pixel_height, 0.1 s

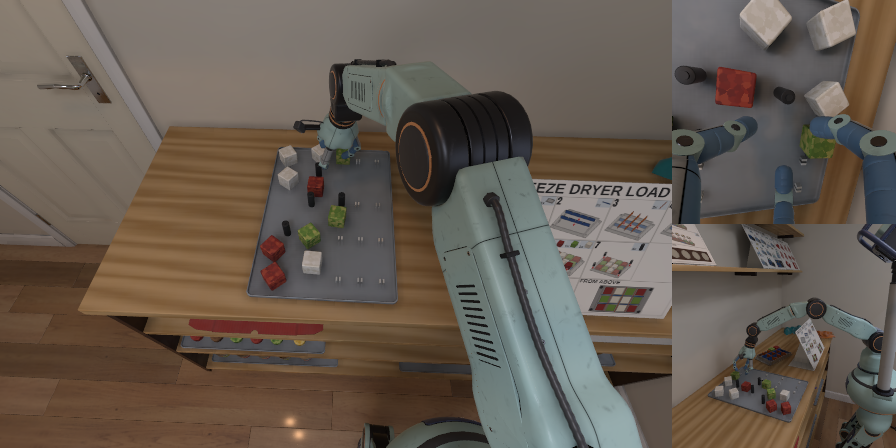R -12 594 620, -16 95 25, 42 -17 89, 54, tips 0 -35 147, 30 17 146, -30 17 146. Base. Camera 698, 0 83 56, 100 0 0

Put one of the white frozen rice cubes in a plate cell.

R310154102502487503499t500500500i500500500m499500500 B500500500
